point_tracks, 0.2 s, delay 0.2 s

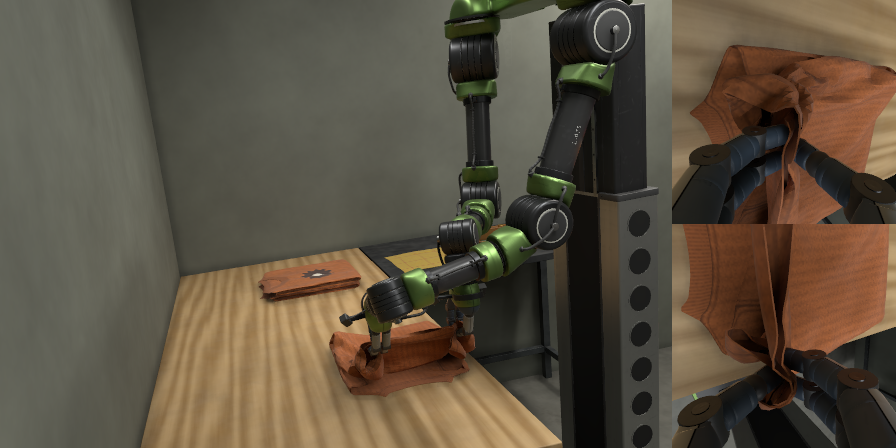R 285 243 1372, 1 77 64, -23 -62 75, 0, tips 0 -8 146, 12 5 147, -12 4 147. L 91 276 1337, 1 77 64, -23 -62 75, 0, tips 0 12 146, 12 -4 146, -12 -4 148. Base. Camera 646, -12 -97 -20
0: (464.5, 291.6, 1.295)
1: (459.2, 330.5, 1.365)
2: (455.9, 324.0, 1.380)
3: (0.000, -0.008, 0.146)
4: (0.012, 0.005, 0.147)
5: (-0.012, 0.004, 0.147)
10: (376.8, 308.7, 1.261)
11: (373.9, 341.2, 1.344)
12: (376.4, 348.0, 1.329)
13: (0.000, 0.012, 0.146)
14: (0.012, -0.004, 0.146)
15: (-0.012, -0.004, 0.148)
base: (0.000, 0.000, 0.000)

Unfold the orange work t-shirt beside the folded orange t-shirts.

0: (460.6, 308.6, 1.288)
1: (454.6, 344.9, 1.362)
2: (451.3, 338.0, 1.376)
3: (0.000, 0.027, 0.122)
4: (0.012, -0.022, 0.130)
5: (-0.012, -0.024, 0.129)
10: (372.5, 326.7, 1.253)
11: (369.0, 356.0, 1.341)
12: (371.3, 363.2, 1.327)
13: (0.000, -0.024, 0.122)
14: (0.012, 0.022, 0.130)
15: (-0.012, 0.026, 0.129)
